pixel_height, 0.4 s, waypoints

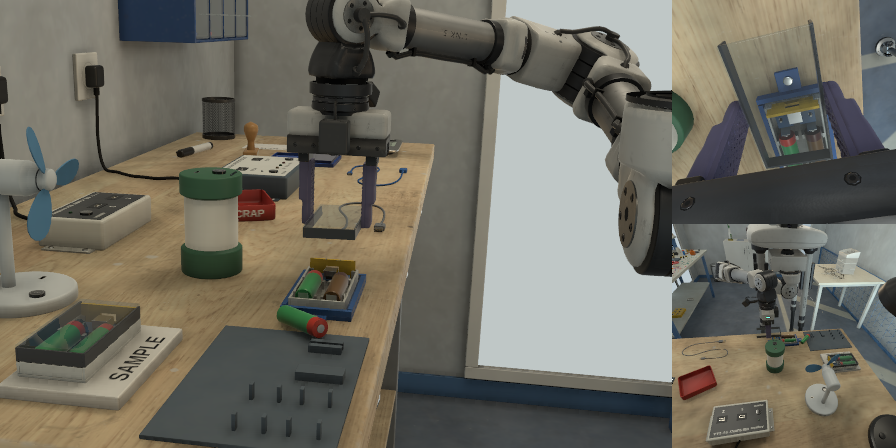R 7 217 874, 0 100 -1, 99 0 -16, 57. Camera 291, 1 25 97, 100 -3 0

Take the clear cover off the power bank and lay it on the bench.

R342227040501500501490
